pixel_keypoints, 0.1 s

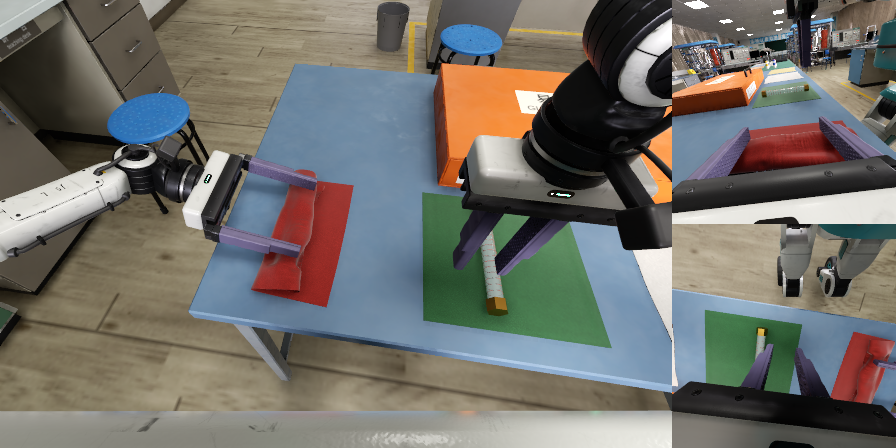R 178 43 382, 0 57 82, -99 -12 8, 40. L -57 -17 518, 96 26 13, -14 81 -57, 128. Base. Head 0 55. Camera 459, 0 -57 -82

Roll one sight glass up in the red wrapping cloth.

R695458501 L394456505 B500500500
